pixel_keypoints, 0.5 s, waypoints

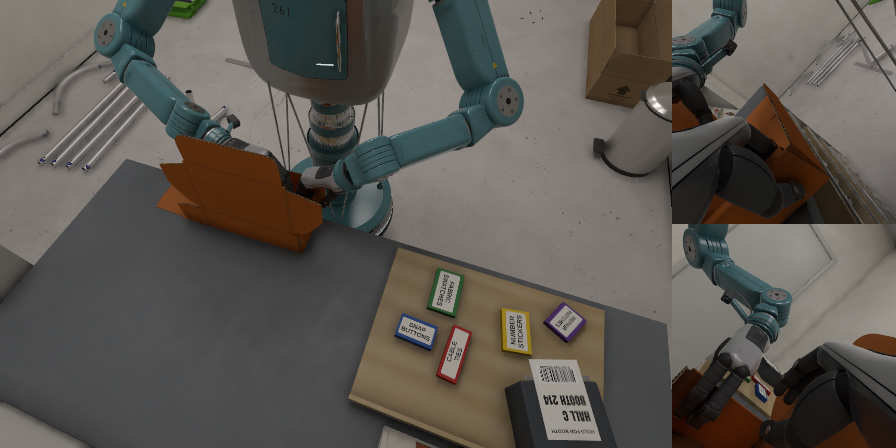R -111 -64 763, 51 73 46, 66 1 -75, 30, tips 15 24 124, 21 69 125, 4 70 126. L -40 -47 853, -8 56 83, 95 31 -11, 5, tips 19 -37 124, 21 -56 124, 5 -57 123. Base. Camera 1499, -3 -53 -85

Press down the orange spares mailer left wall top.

R438402490466475490481475490t500500500i500500500m500500500 L484412500486469500477466499t501484494i499510496m500505498
